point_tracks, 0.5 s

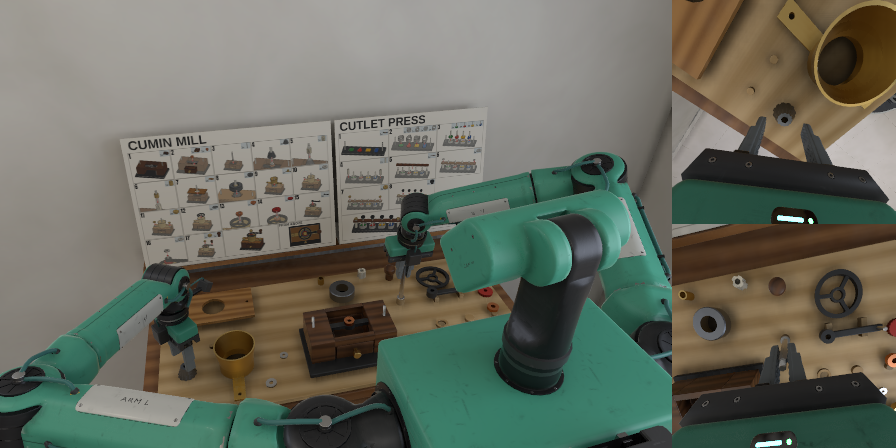R 171 123 1305, -5 71 70, 97 -13 20, 12. L -337 293 1131, 0 85 53, 69 38 -61, 52. Camera 932, 0 -84 -55
0: (409.5, 238.9, 1.220)
1: (396.4, 272.3, 1.302)
2: (408.2, 270.5, 1.308)
10: (172.4, 315.2, 1.067)
11: (190.2, 365.2, 1.109)
12: (173.6, 347.4, 1.153)

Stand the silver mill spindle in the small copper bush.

0: (409.9, 234.0, 1.213)
1: (398.8, 267.6, 1.295)
2: (406.5, 266.4, 1.299)
10: (172.4, 315.2, 1.067)
11: (190.2, 365.2, 1.109)
12: (173.6, 347.5, 1.153)
